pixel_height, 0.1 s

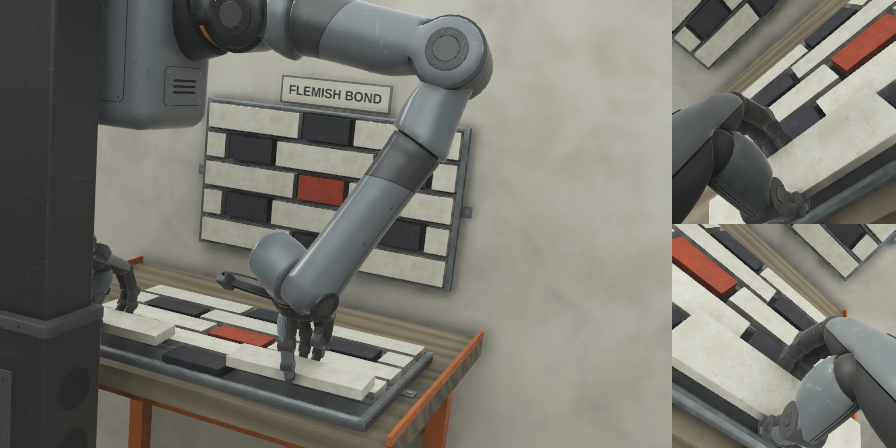R -13 437 1111, 4 100 9, 39 -10 91, 49, tips 17 14 124, 26 79 125, 6 79 125, -14 43 56. L -340 437 1256, 4 100 9, -40 9 -91, 49, tips 16 -14 124, 26 -79 124, 6 -79 125, -14 -43 56. Base. Camera 489, 2 19 98, 100 -10 0

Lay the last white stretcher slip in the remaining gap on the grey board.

R299362052500500500485t502520497i499490499m500491498r500499501 L111313053500500500485t503478496i499509499m500510498r500500500 B500500500
